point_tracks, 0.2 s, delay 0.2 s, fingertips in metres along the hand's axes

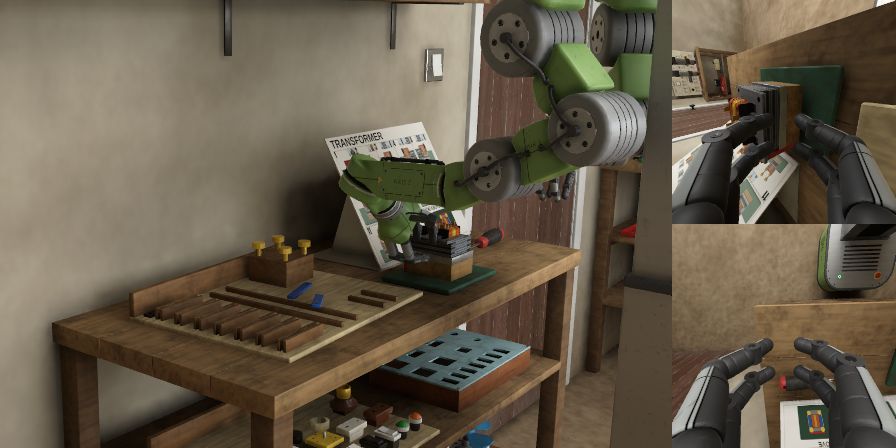R 494 -69 2144, -2 97 22, -60 17 -78, 22, tips 18 -19 147, 18 19 147, -18 19 147, -18 -19 146. L 165 44 1853, 45 49 75, -40 86 -33, 22, tips 19 19 147, 18 -19 146, -18 -19 147, -18 19 147. Base. Camera 536, 2 -97 -22
0: (556.5, 140.0, 2.117)
1: (556.6, 191.3, 2.160)
2: (548.8, 194.0, 2.127)
3 thumb: (0.018, -0.019, 0.147)
4 index: (0.018, 0.019, 0.147)
5 middle: (-0.018, 0.019, 0.147)
6 ring: (-0.018, -0.019, 0.146)
10: (394.4, 215.1, 1.764)
11: (415.1, 254.9, 1.846)
12: (422.9, 236.4, 1.860)
13 thumb: (0.019, 0.019, 0.147)
14 index: (0.018, -0.019, 0.146)
15 middle: (-0.018, -0.019, 0.147)
16 ring: (-0.018, 0.019, 0.147)
base: (0.000, 0.000, 0.000)

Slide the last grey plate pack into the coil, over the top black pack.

0: (556.7, 140.0, 2.117)
1: (556.8, 191.3, 2.160)
2: (549.0, 194.0, 2.127)
3 thumb: (0.018, -0.020, 0.146)
4 index: (0.018, 0.020, 0.147)
6 ring: (-0.018, -0.019, 0.147)
10: (398.2, 213.8, 1.773)
11: (418.5, 253.9, 1.855)
12: (426.4, 235.5, 1.869)
14 index: (0.018, -0.020, 0.146)
15 middle: (-0.018, -0.019, 0.146)
